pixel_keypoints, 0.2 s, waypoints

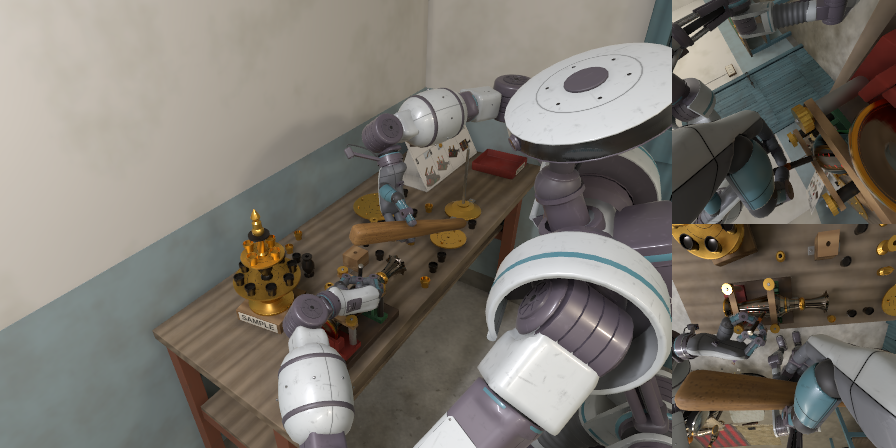R 165 12 1145, 25 72 -65, 11 65 76, 30, tips 6 35 151, 30 81 154, 8 89 156. L 66 136 1238, 8 -43 90, -100 -8 5, 0, tips 24 -44 133, 28 -66 135, 9 -56 79. Base. Camera 983, -7 -83 -56

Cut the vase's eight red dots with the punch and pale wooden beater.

R551455500567499505567512495t505520495i499485496m500488497 L522617502518576502529578501t502487495i504516489m500500500 B500500500
